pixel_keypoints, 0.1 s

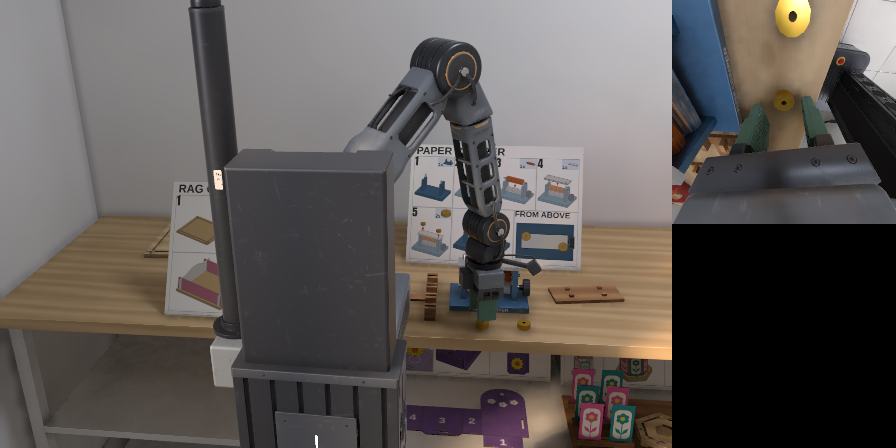R 304 176 1545, 4 93 38, 13 37 -92, 42. Base. Camera 799, -4 -93 -37

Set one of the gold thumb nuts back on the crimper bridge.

R646554503 B500500500
